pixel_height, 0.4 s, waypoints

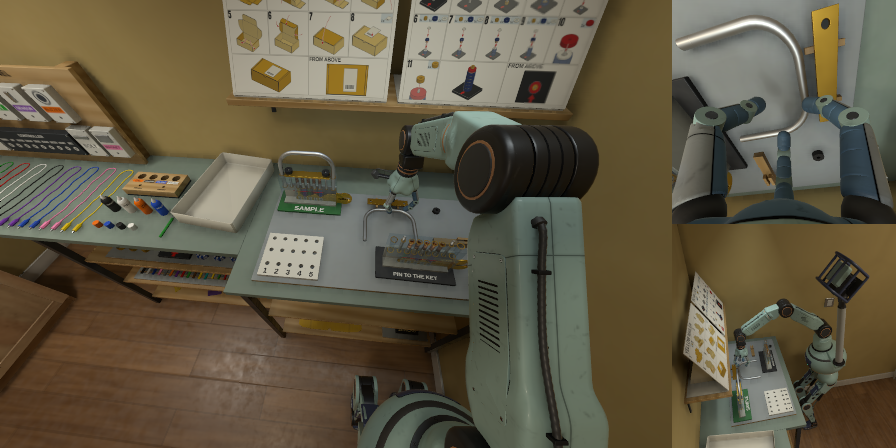R 208 582 519, 0 100 -1, 75 0 66, 48, tips 0 -32 147, 28 16 147, -28 16 147. Base. Camera 665, 0 80 60, 100 0 0

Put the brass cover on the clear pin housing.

R387199048501533500501t500500500i500500500m500500500 B500500500
